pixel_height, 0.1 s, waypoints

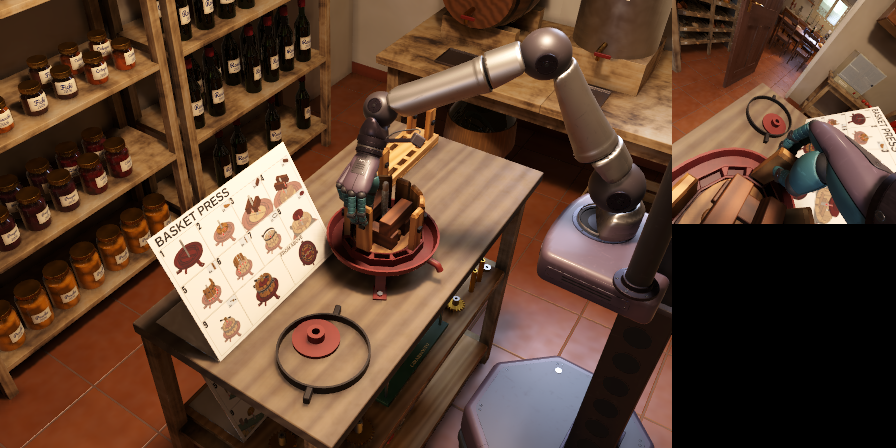R 61 938 1125, 4 100 -8, -50 -5 -87, 9, tips 16 36 123, 23 61 124, 6 59 124, -10 43 56, -22 42 51. Base. Camera 1119, 0 65 76, 100 0 0

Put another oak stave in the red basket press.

R363225154498501501491t500513495i499494498m500493496r500500500l501499501 B500500500
